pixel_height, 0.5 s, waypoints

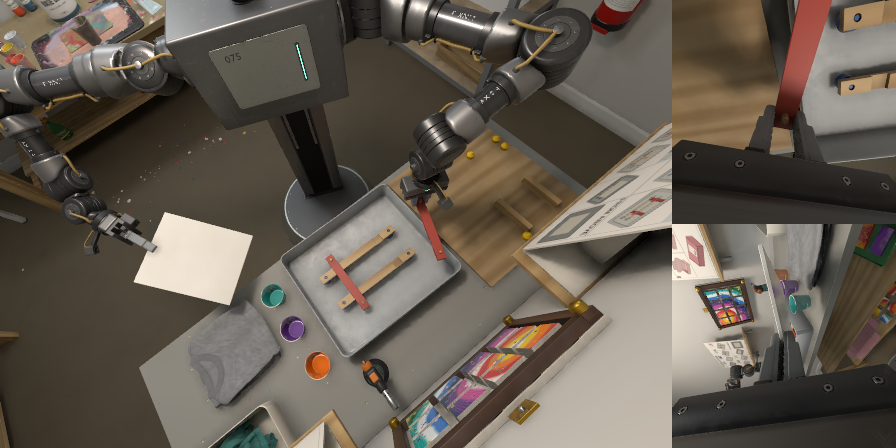R -607 716 246, 83 31 -46, -32 95 8, 3. L 130 800 382, 0 100 0, -97 0 -23, 23. Base. Camera 915, -13 92 37, 99 14 0

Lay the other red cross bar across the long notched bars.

R151247200500500499497 L396220080500459500477 B500500500
